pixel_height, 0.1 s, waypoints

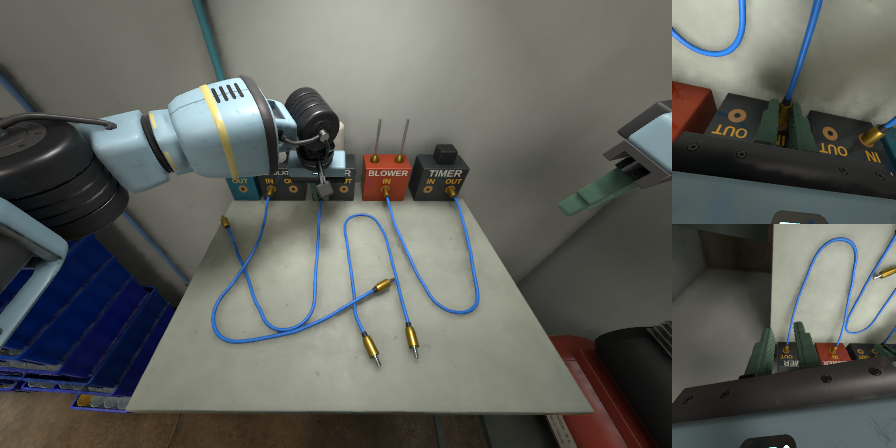R 326 190 228, -8 96 27, -95 0 -31, 25. L -36 336 432, 1 95 30, -100 1 1, 14. Base. Head 0 45. Camera 381, 0 71 70, 100 0 0

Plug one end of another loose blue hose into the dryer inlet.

R581201190500501500500 L320193046501499500486 B500500500 E500499
